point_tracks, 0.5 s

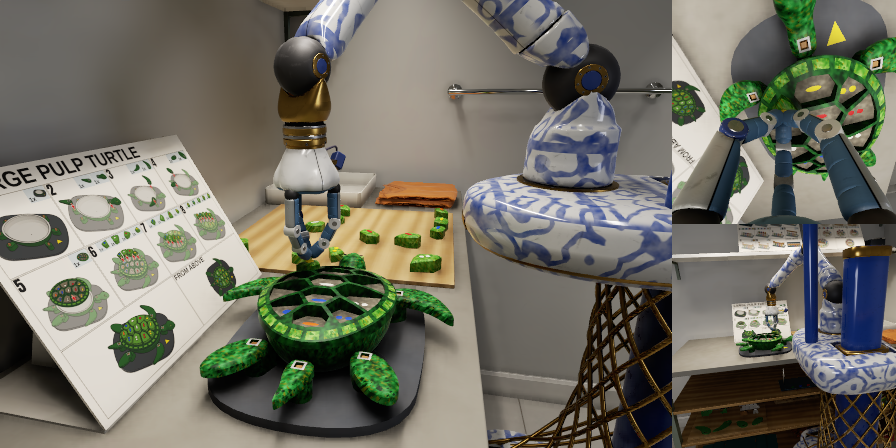R -40 35 665, 2 95 30, 51 25 -82, 0, tips 0 -8 147, 6 3 147, -7 3 147. Base. Camera 1149, -1 -96 -29
0: (305.1, 166.0, 0.629)
1: (304.9, 245.1, 0.674)
2: (311.3, 249.1, 0.657)
3: (0.000, -0.008, 0.147)
4: (0.006, 0.003, 0.147)
5: (-0.007, 0.003, 0.147)
base: (0.000, 0.000, 0.000)

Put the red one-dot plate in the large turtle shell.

0: (311.4, 145.0, 0.678)
1: (305.5, 216.2, 0.744)
2: (322.0, 227.9, 0.681)
3: (0.000, -0.034, 0.146)
4: (0.029, 0.017, 0.147)
5: (-0.029, 0.017, 0.146)
